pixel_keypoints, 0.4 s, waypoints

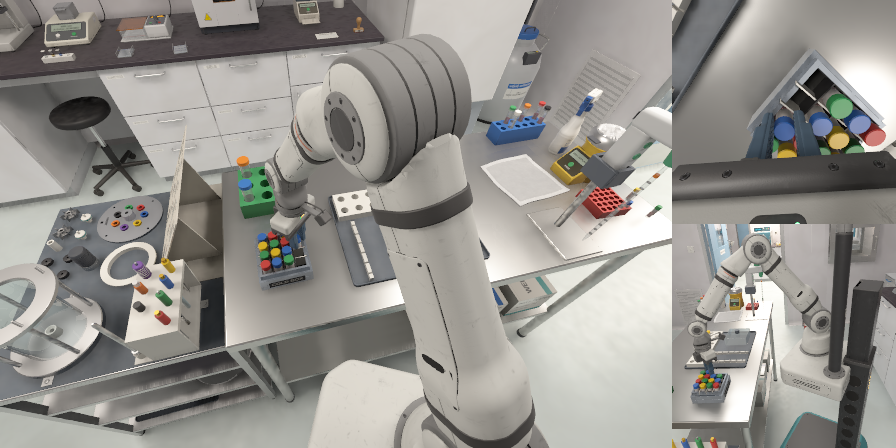R -96 40 769, 0 63 78, -50 67 -55, 21. Base. Head 13 51. Camera 700, 0 -63 -78

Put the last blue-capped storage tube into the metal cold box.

R456476505465517502457531507 B500500500
